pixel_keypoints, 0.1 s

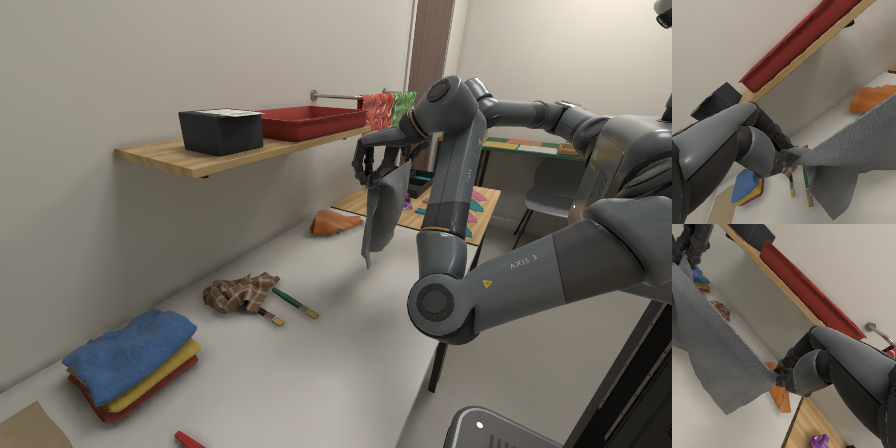R 216 -198 881, -22 85 47, -95 -29 8, 0, tips 15 42 123, 24 52 125, 6 47 122, -13 47 121. L 75 -106 675, -23 82 52, 83 45 -33, 0, tips 13 -36 123, 24 -50 125, 6 -51 125, -13 -47 121. Base. Camera 1317, 2 -90 -43

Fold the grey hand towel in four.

R587337504t508539477i498472486m500492495r499501500 L549353502535433501527428498t510459478i498526486m500514492r500500500 B500500500
